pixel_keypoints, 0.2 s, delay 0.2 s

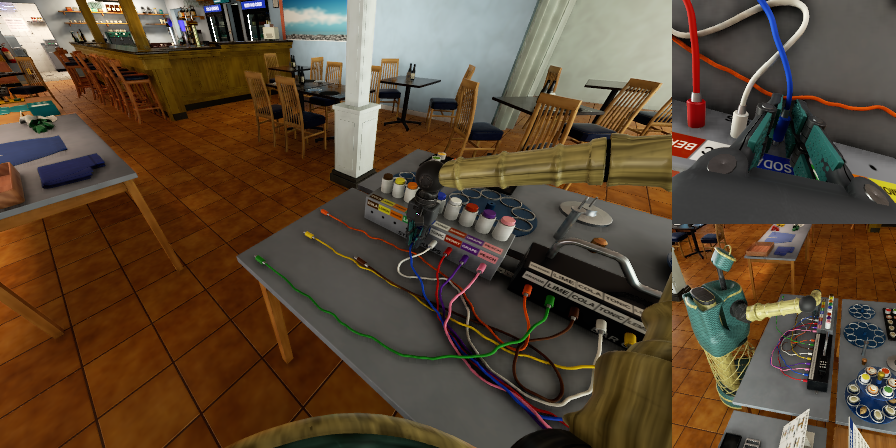R 266 50 819, 0 79 61, -74 -41 53, 16. Base. Camera 1425, 0 -78 -62

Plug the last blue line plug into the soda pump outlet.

R587475509582520514577516503 B500500500
